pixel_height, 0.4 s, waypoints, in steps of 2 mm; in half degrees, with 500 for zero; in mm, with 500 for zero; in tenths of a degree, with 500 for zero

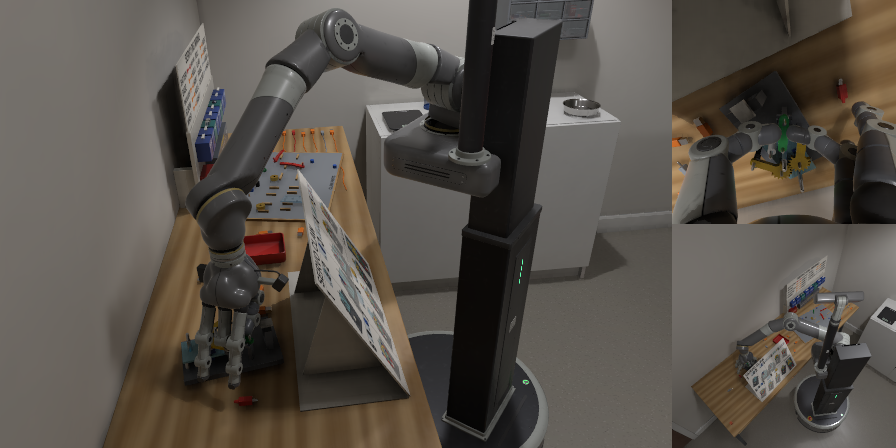R -197 690 793, 3 100 -1, -32 0 -95, 5, tips 0 -16 158, 30 97 176, 0 13 161, -30 96 176. Base. Camera 1611, -2 50 87, 100 4 0

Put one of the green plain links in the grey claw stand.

R242338459500500500510t500495500i500500500m500505500r500500500
